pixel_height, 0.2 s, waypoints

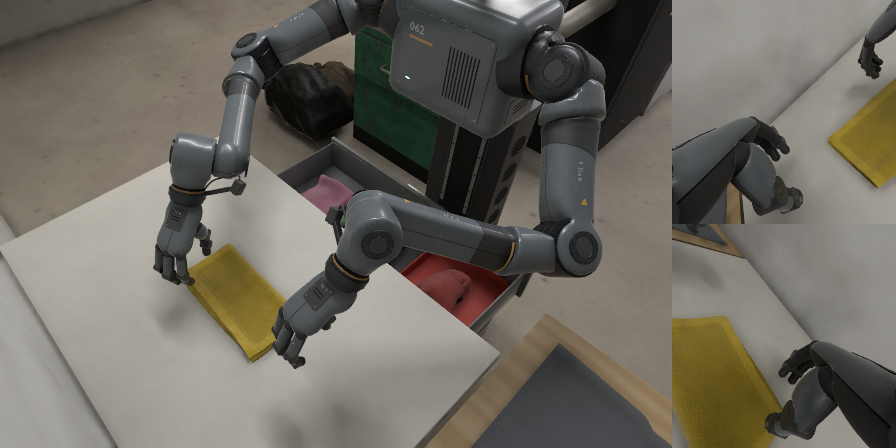R -275 752 577, 4 100 9, -43 9 -90, 53, tips 16 12 124, 27 81 124, 6 82 124, -16 82 121. L -47 688 388, -1 100 0, 82 0 57, 50, tips 17 -13 124, 27 -80 125, 6 -80 125, -16 -80 121. Base. Camera 953, 0 74 67, 100 0 0

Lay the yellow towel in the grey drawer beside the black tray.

R200264201499486500502t501499500i500501500m500501500r500501500 L306333265500500500501t500500500i500500500m500500500r500500500 B500500500
